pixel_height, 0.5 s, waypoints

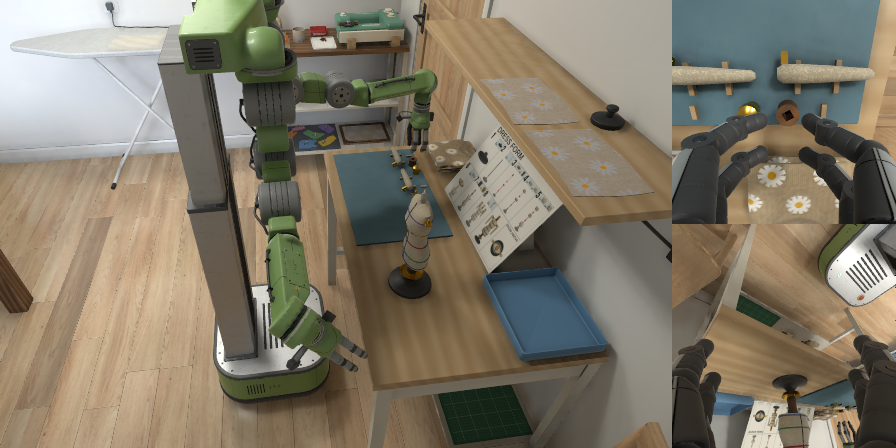R 1 928 629, 30 86 42, -75 -6 66, 126, tips 18 -74 147, 18 74 147, -18 74 147, -18 -74 147. L 305 950 1505, 0 100 -1, -11 1 99, 31, tips 19 23 146, 18 -23 146, -18 -23 147, -18 23 146. Base. Camera 1049, 0 67 75, 100 -1 0

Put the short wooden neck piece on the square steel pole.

R333341121i500500500m500500500r500500500 L412160028501498500501t500500500i500500500m500500499r500501500 B500500500
